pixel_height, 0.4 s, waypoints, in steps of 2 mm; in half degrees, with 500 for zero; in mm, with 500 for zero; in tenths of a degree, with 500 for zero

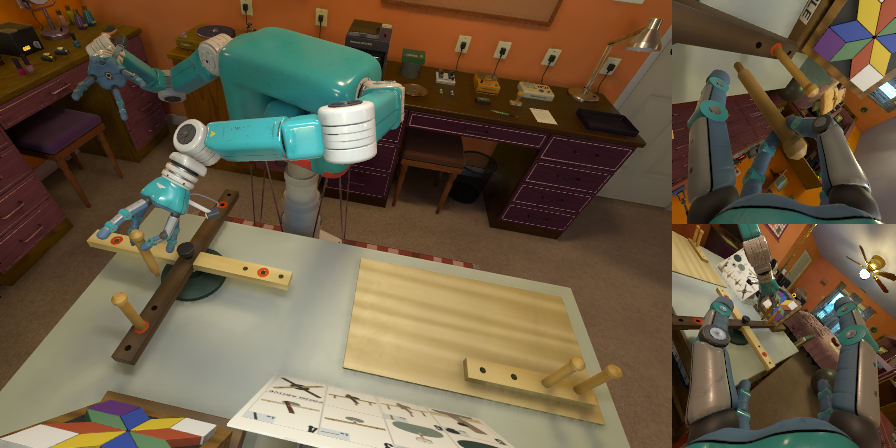R -518 396 785, 43 7 -90, -90 8 -43, 126, tips 0 -73 123, 72 0 123, 0 72 123, -72 0 123. L -322 490 395, -43 58 -70, 85 0 -52, 10, tips 0 12 122, 76 0 122, 0 -12 122, -77 0 121. Base. Camera 1510, 6 72 69, 100 -8 0

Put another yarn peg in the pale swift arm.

R109089557 L091197515500510500490t500478484i500500500m500532474r500500500 B500500500
